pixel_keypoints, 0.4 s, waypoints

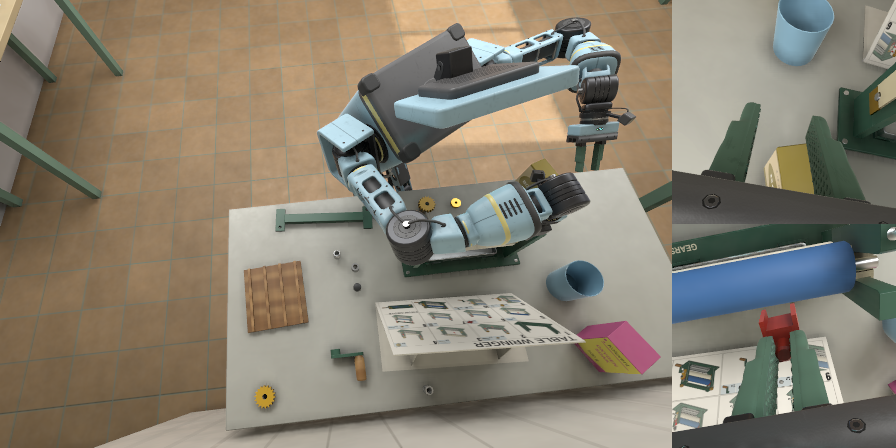R 467 12 856, 7 33 94, 98 -18 0, 11. L 725 -165 953, 10 95 31, -99 11 -3, 36. Base. Camera 1962, -2 -37 -93

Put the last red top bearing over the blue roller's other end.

R741447506707480503716479504 L754349500739415500758412500 B500500500
